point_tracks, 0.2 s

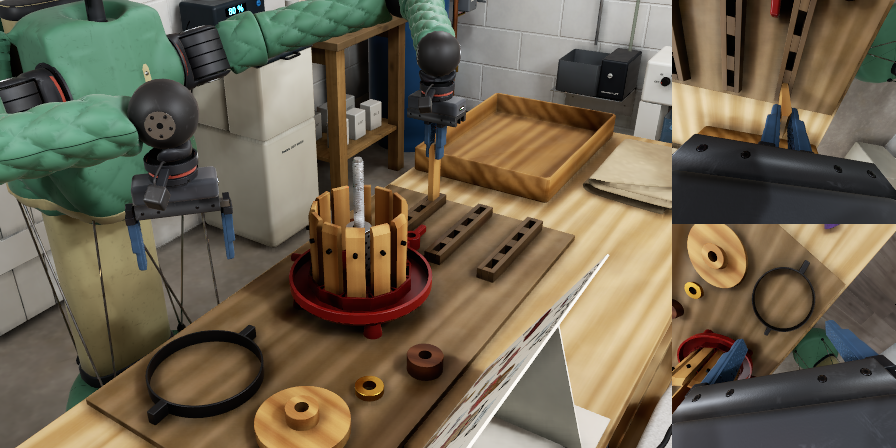R -210 42 1028, 4 87 49, -98 12 -15, 110. L 207 -151 1534, 3 87 49, -81 -26 52, 11. Camera 1629, -3 -87 -49
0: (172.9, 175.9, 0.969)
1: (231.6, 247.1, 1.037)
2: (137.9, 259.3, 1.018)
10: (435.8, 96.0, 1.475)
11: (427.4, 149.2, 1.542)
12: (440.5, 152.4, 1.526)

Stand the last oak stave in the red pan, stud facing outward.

0: (172.8, 176.0, 0.969)
1: (231.6, 247.1, 1.037)
2: (137.9, 259.3, 1.018)
10: (435.9, 83.3, 1.459)
11: (430.1, 138.2, 1.523)
12: (438.7, 140.1, 1.513)
